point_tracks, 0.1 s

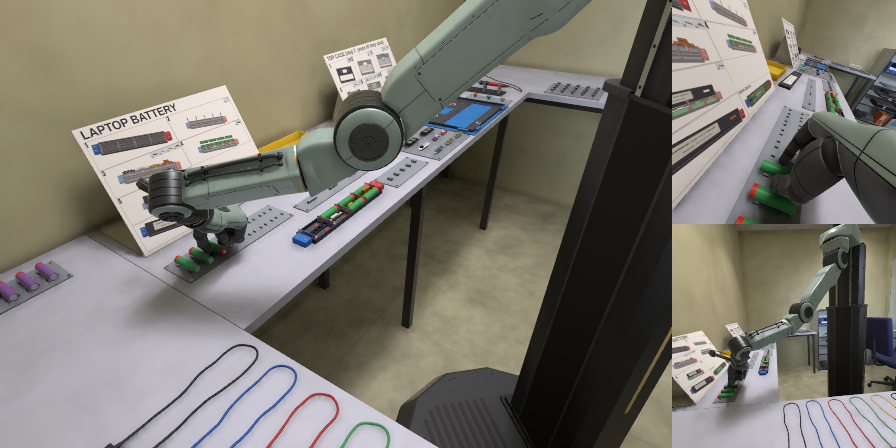R -269 44 968, -25 68 69, 63 -43 65, 8, tips 20 37 149, 21 76 150, 8 52 89, -13 48 80. Base. Camera 1334, -2 -84 -54
0: (217.9, 204.7, 0.885)
1: (209.3, 245.6, 0.959)
2: (219.3, 240.0, 0.977)
3: (0.020, 0.037, 0.149)
4: (0.021, 0.076, 0.150)
5: (0.008, 0.052, 0.089)
6: (-0.013, 0.048, 0.080)
base: (0.000, 0.000, 0.000)

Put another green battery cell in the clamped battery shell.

0: (217.9, 205.5, 0.886)
1: (210.4, 245.8, 0.962)
2: (218.4, 241.2, 0.976)
3: (0.020, 0.042, 0.149)
4: (0.022, 0.071, 0.150)
